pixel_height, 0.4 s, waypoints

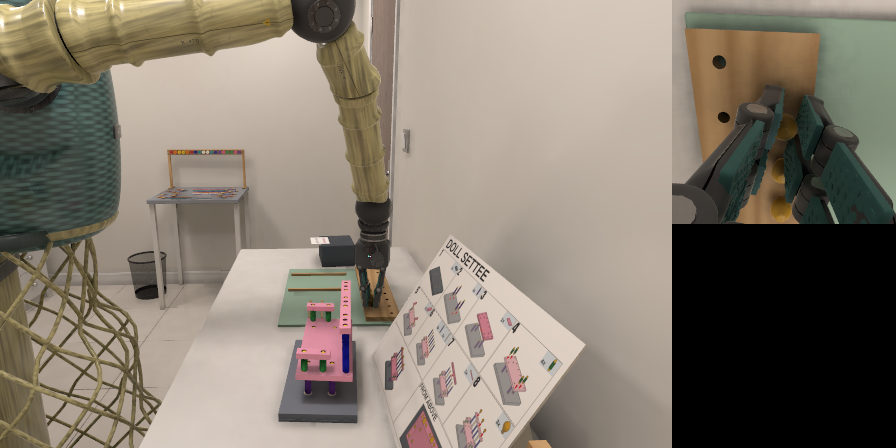R 92 449 1017, 0 100 0, -97 0 22, 13. Base. Camera 493, 0 25 97, 100 0 0

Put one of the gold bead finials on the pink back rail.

R374285089499498500487 B500500500
